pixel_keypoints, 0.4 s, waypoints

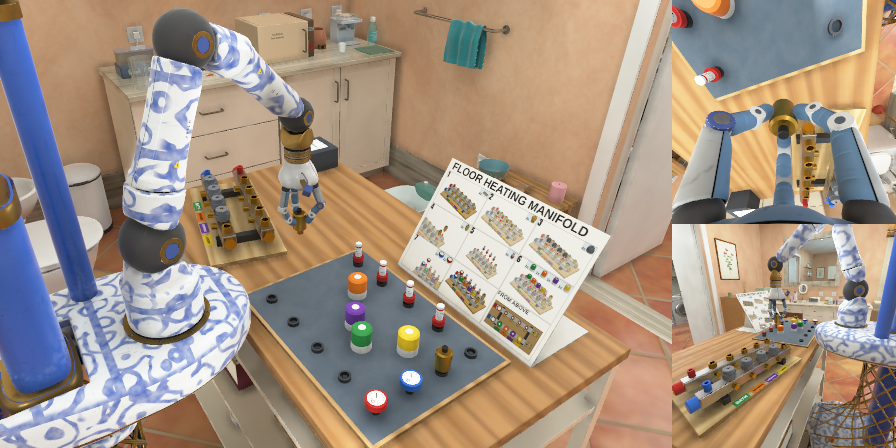R -86 -17 1253, -1 85 52, -97 -13 19, 26, tips 0 -21 146, 17 10 146, -19 11 146. Base. Camera 801, 1 -85 -52

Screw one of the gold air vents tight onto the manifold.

R430392559439458562426459551t500512495i483492492m517491492 B500500500
